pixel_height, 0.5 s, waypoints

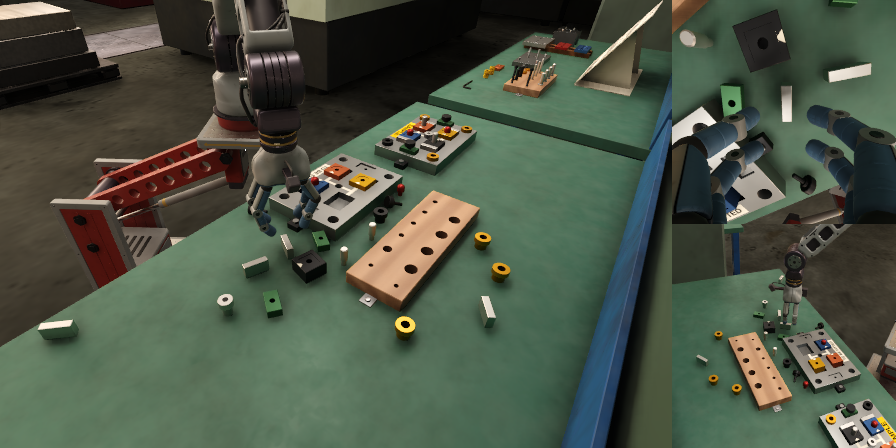R -86 436 578, 0 100 1, -93 0 -37, 42, tips 19 -29 146, 18 29 147, -18 29 146, -18 -29 146. Base. Camera 503, 1 61 79, 100 -2 0

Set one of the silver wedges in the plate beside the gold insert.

R284225051500500500498t500501500i500498500m500499500r500500500 B500500500
